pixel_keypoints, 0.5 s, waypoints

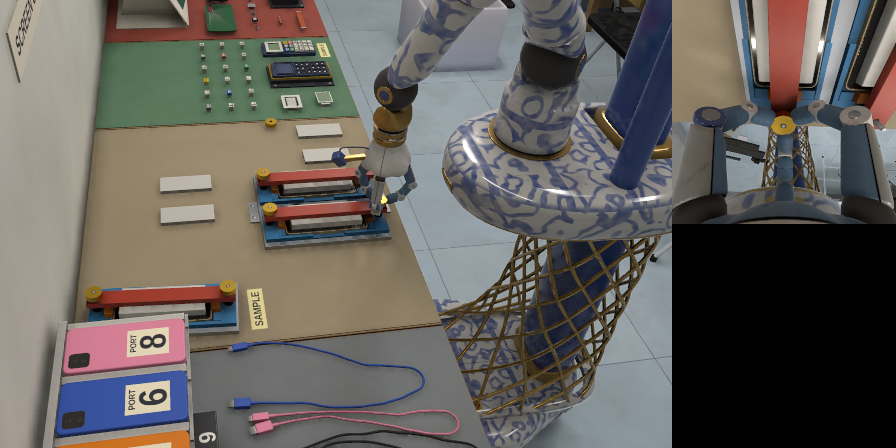R 85 -38 1336, -6 75 65, 29 -61 74, 20, tips 0 -19 132, 16 8 132, -14 10 132. Base. Camera 892, 7 -75 -66

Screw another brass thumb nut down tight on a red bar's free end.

R551393499532472506555467493t500498500i501501500m499501500 B500500500
